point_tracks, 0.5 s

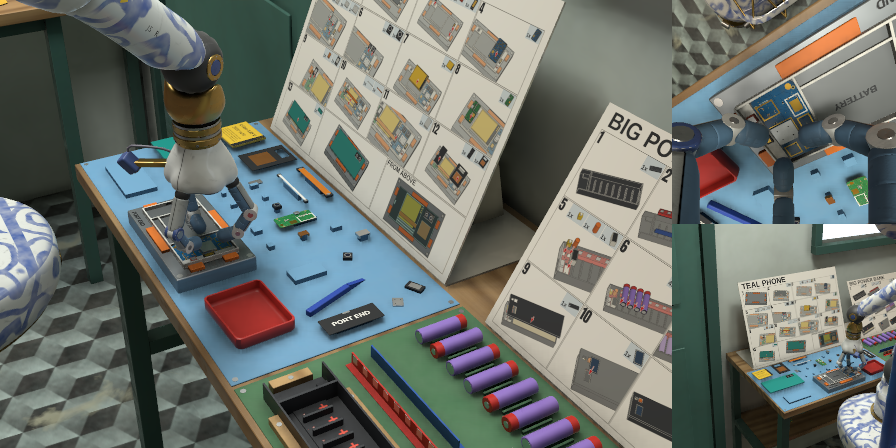R -171 21 1234, 0 84 54, 51 -46 72, 28, tips 0 -22 132, 19 11 133, -19 11 133. Base. Camera 717, 0 -85 -53
0: (198.8, 158.6, 1.169)
1: (194.2, 247.4, 1.217)
2: (216.6, 230.2, 1.251)
3: (0.000, -0.022, 0.132)
4: (0.019, 0.011, 0.133)
5: (-0.019, 0.011, 0.133)
base: (0.000, 0.000, 0.000)

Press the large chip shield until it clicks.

0: (198.8, 162.8, 1.175)
1: (198.3, 248.8, 1.227)
2: (214.1, 236.7, 1.252)
3: (0.000, -0.014, 0.133)
4: (0.012, 0.007, 0.133)
5: (-0.012, 0.007, 0.133)
